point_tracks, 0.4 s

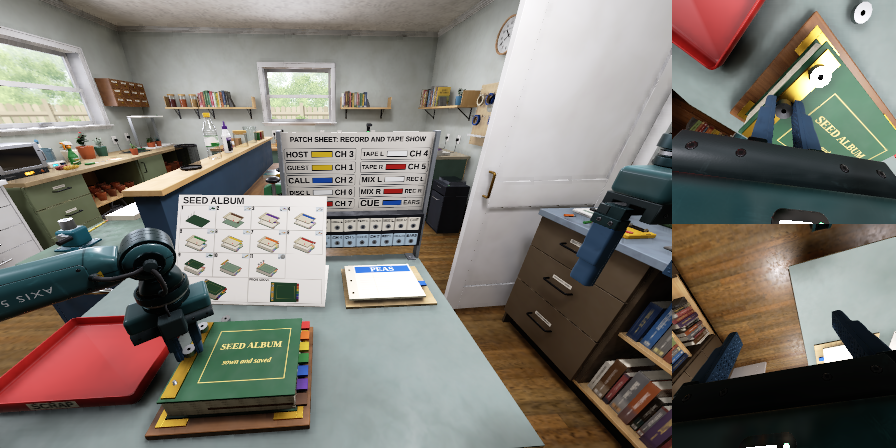R 352 56 275, 0 90 43, -100 2 -4, 110. L -271 230 429, 0 90 44, 83 -25 50, 20. Base. Camera 474, 0 -90 -43
0: (701.5, 168.8, 0.224)
1: (684.7, 269.2, 0.278)
2: (580.3, 272.1, 0.273)
10: (166.9, 298.3, 0.376)
11: (199.9, 342.2, 0.439)
12: (175.1, 353.3, 0.419)
base: (0.000, 0.000, 0.000)

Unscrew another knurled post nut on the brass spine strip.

0: (701.2, 169.1, 0.224)
1: (684.4, 269.4, 0.278)
2: (580.2, 272.3, 0.273)
10: (166.2, 298.6, 0.376)
11: (193.0, 339.5, 0.444)
12: (182.5, 356.8, 0.413)
